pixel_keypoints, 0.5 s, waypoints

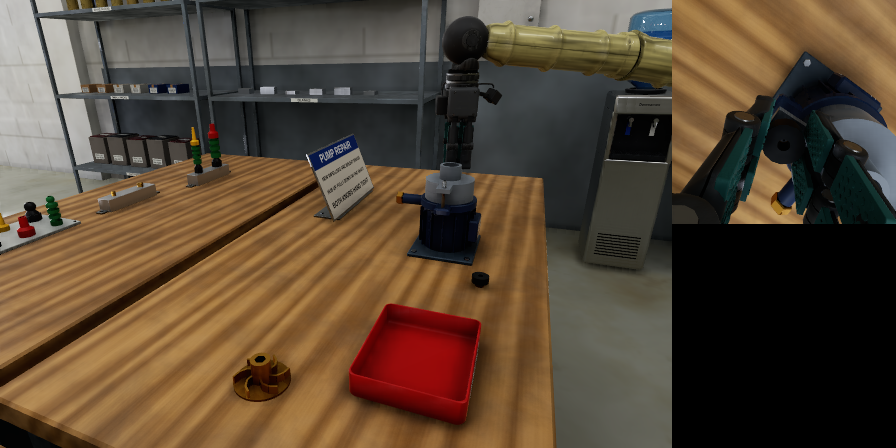R 257 -140 918, 3 93 37, -10 37 -92, 26. Camera 390, -3 -93 -36

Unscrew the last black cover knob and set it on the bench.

R623312498609398487627401510
